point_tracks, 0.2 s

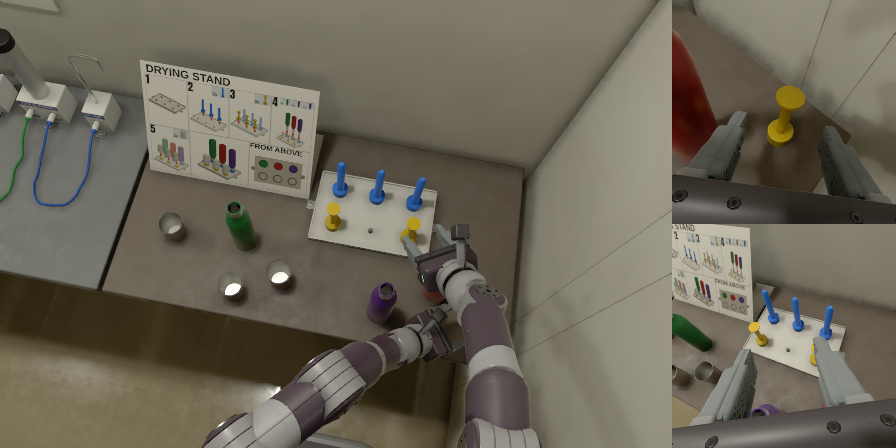R 164 28 1096, -27 -46 84, 94 -30 14, 56. L 267 220 1299, 76 -14 64, 42 85 -32, 70. Base. Camera 2193, 2 -37 -93
0: (451.6, 272.8, 0.995)
1: (404.4, 244.3, 1.091)
2: (442.3, 231.9, 1.101)
10: (420.3, 337.4, 1.223)
11: (467.0, 341.9, 1.285)
12: (446.8, 304.9, 1.314)
base: (0.000, 0.000, 0.000)

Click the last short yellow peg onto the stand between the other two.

0: (451.7, 272.8, 0.995)
1: (404.5, 244.3, 1.091)
2: (442.4, 232.0, 1.101)
10: (424.5, 336.8, 1.235)
11: (470.5, 341.2, 1.297)
12: (450.4, 304.6, 1.326)
